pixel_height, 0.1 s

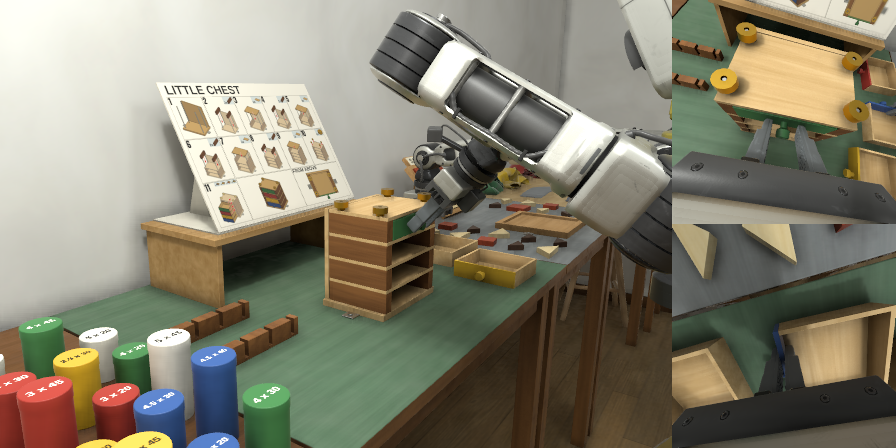R 221 363 1321, 0 100 0, 78 0 -62, 5. L 148 223 941, -54 74 40, 60 0 80, 32. Base. Camera 383, 0 23 97, 100 0 0

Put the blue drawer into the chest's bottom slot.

R425240020500500500495 L420221160500500500500
